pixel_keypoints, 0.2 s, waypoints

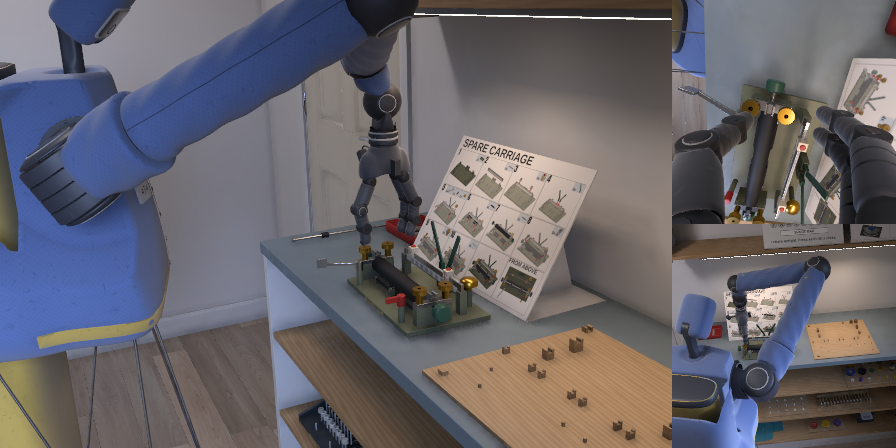R 104 7 1550, 5 95 31, 86 -20 47, 78, tips 0 -50 183, 15 50 184, -15 50 184. Base. Camera 597, -5 -95 -30

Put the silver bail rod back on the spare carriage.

R547420500514516489582492511t500462495i500538495m500538494 B500500500
